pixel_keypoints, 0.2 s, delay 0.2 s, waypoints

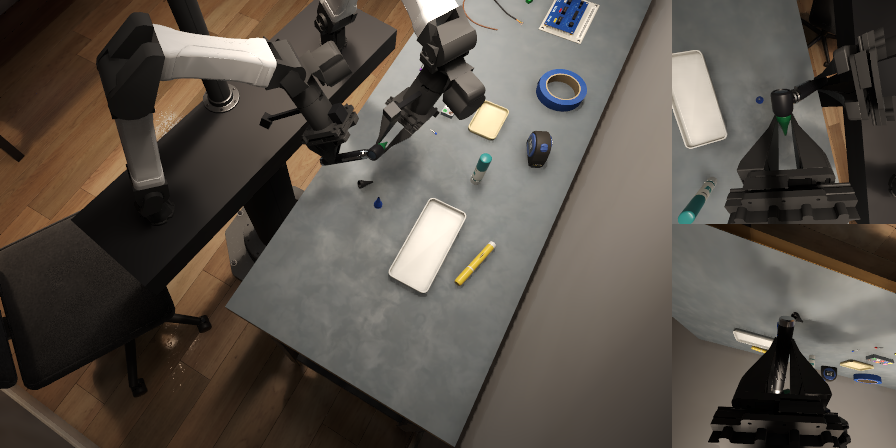R -10 -144 985, 51 63 59, 39 -78 49, 19. L 93 -157 925, -41 55 73, -75 -66 8, 18. Camera 1743, -4 -41 -91

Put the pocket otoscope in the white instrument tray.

R462333501491406503496391498 L576315501538373501551389502
